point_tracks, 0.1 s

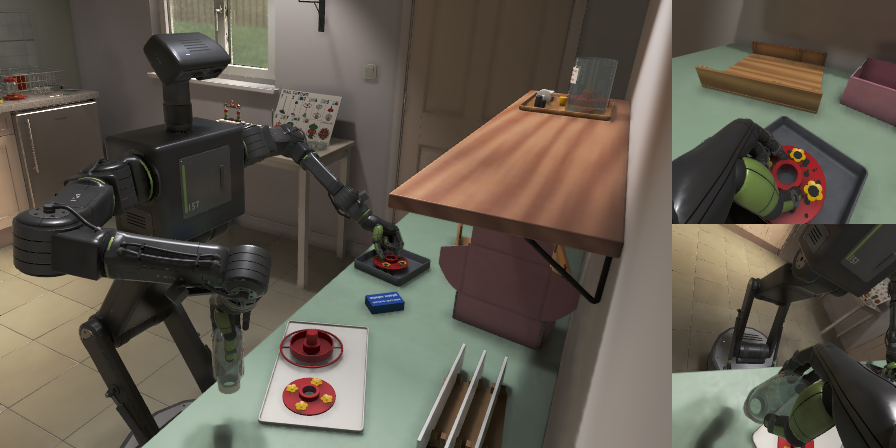R -194 214 924, -4 92 38, -41 -37 84, 47, tips 16 17 124, 21 79 126, 5 80 126, -12 72 122, -27 74 109. L 167 96 1578, 16 95 -26, -95 8 -30, 23, tips 15 -21 124, 15 -71 125, 6 -45 63, -10 -43 56, -22 -42 51. Base. Camera 741, 4 -92 -39
0: (222.4, 284.2, 0.878)
1: (229.9, 354.7, 0.896)
2: (220.9, 333.5, 0.952)
3: (0.016, 0.017, 0.124)
4: (0.021, 0.079, 0.126)
5: (0.005, 0.080, 0.126)
6: (-0.012, 0.072, 0.122)
7: (-0.027, 0.074, 0.109)
10: (382.9, 217.2, 1.610)
11: (383.7, 255.5, 1.572)
12: (396.6, 254.2, 1.585)
13: (0.015, -0.021, 0.124)
14: (0.015, -0.071, 0.125)
15: (0.006, -0.045, 0.063)
16: (-0.010, -0.043, 0.056)
17: (-0.022, -0.042, 0.051)
base: (0.000, 0.000, 0.000)

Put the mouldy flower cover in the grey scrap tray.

0: (222.6, 286.4, 0.878)
1: (228.9, 354.3, 0.903)
2: (222.0, 337.6, 0.946)
3: (0.019, 0.057, 0.110)
4: (0.021, 0.054, 0.120)
5: (0.006, 0.062, 0.121)
6: (-0.011, 0.072, 0.122)
10: (382.8, 218.5, 1.611)
11: (385.9, 256.6, 1.575)
12: (394.2, 255.7, 1.584)
13: (0.016, -0.034, 0.122)
14: (0.017, -0.057, 0.122)
16: (-0.010, -0.043, 0.055)
17: (-0.021, -0.041, 0.051)
